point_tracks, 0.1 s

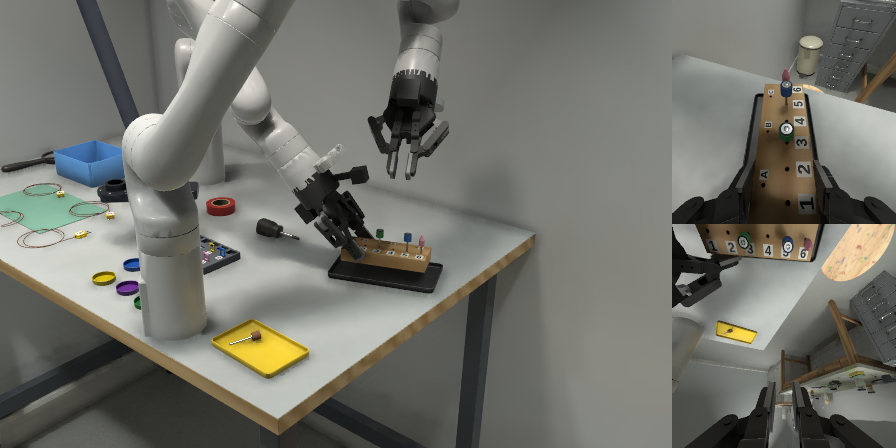R 103 -95 1122, -18 91 -37, 97 10 -22, 18. L 42 33 1281, 62 78 12, -31 38 -87, 56. Camera 1404, 0 -91 -40
0: (411.8, 96.2, 1.167)
1: (389.2, 160.8, 1.126)
2: (413.3, 162.7, 1.118)
10: (316.7, 188.6, 1.267)
11: (352.4, 250.6, 1.248)
12: (364.5, 233.3, 1.314)

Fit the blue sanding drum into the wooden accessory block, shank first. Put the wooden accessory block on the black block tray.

0: (411.7, 96.4, 1.167)
1: (389.1, 160.9, 1.126)
2: (413.2, 162.8, 1.118)
10: (317.6, 197.6, 1.275)
11: (354.2, 258.0, 1.261)
12: (364.6, 242.7, 1.318)
